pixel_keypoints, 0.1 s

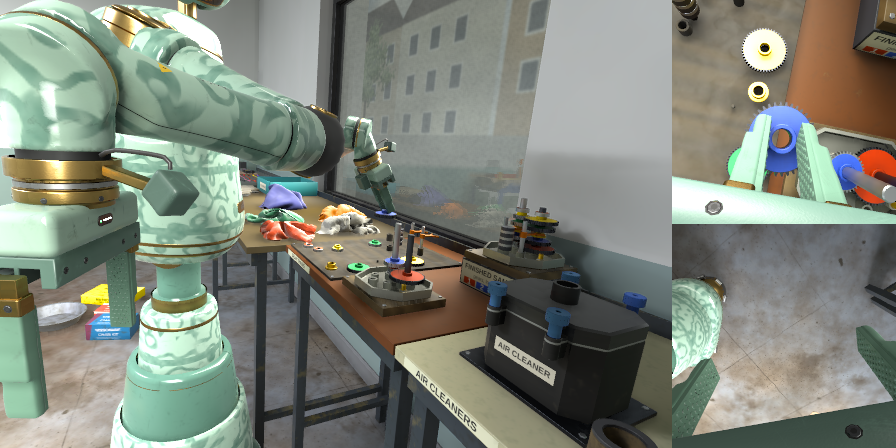R -203 99 298, -6 98 21, 4 21 -98, 110. L 135 -46 980, 40 83 40, 41 22 -88, 22. Base. Camera 338, 6 -98 -21

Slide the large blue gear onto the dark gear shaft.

R234463499290629500185764500 L540404444560468455555467437 B500500500
